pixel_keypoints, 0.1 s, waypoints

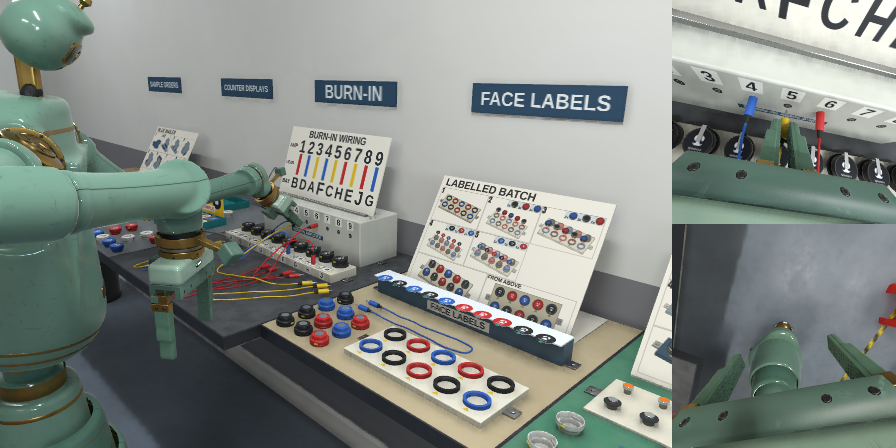R -218 157 806, 0 96 28, -20 27 -94, 110. L -118 -7 1605, 54 55 64, 66 20 -72, 11. Base. Camera 528, -1 -96 -28

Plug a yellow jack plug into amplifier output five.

R346542500371629500331689500 L438459504464495507460492502 B500500500
